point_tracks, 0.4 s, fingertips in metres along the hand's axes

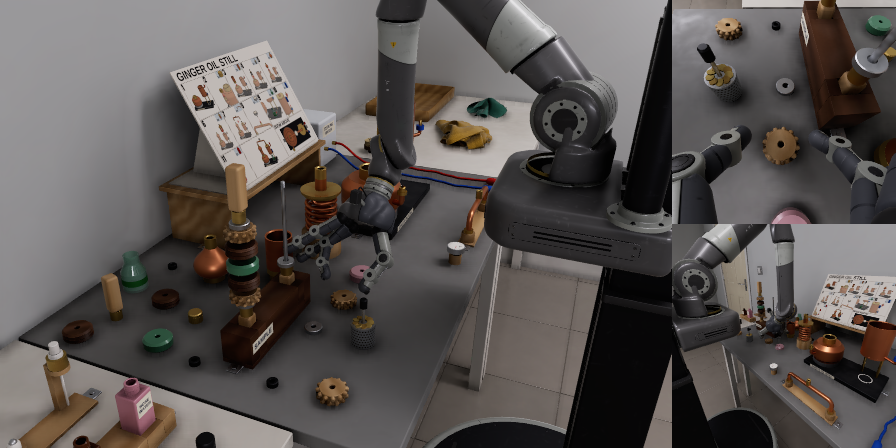R 17 101 1218, -37 91 -19, -85 -25 46, 65, tips 0 -50 176, 30 125 157, 0 39 178, -30 124 158. Base. Camera 1477, 0 -90 -44
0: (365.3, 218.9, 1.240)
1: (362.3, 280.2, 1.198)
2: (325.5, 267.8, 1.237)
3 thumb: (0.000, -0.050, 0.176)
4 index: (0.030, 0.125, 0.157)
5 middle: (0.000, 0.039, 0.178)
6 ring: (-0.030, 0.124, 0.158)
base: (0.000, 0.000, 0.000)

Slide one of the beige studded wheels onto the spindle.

0: (364.9, 226.0, 1.248)
1: (361.7, 286.9, 1.206)
2: (326.0, 275.0, 1.244)
3 thumb: (0.000, -0.044, 0.176)
5 middle: (0.000, 0.042, 0.178)
6 ring: (-0.030, 0.124, 0.156)
